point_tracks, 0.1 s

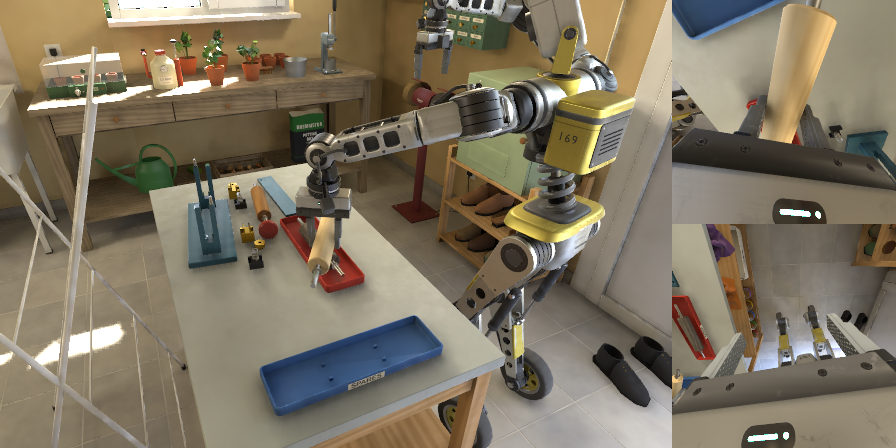R 300 -478 1407, 0 86 51, 81 -30 50, 110. L -24 38 980, 0 86 50, -99 -6 10, 44. Base. Camera 720, 0 -86 -51
0: (434.7, 30.1, 1.346)
1: (415.5, 74.0, 1.374)
2: (444.5, 68.7, 1.440)
10: (322.9, 191.1, 0.919)
11: (309.4, 239.5, 0.983)
12: (338.4, 241.3, 0.976)
base: (0.000, 0.000, 0.000)

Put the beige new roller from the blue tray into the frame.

0: (434.9, 30.1, 1.346)
1: (415.6, 73.9, 1.374)
2: (444.6, 68.7, 1.440)
10: (317.6, 173.6, 0.940)
11: (306.3, 223.1, 0.999)
12: (330.6, 222.3, 1.003)
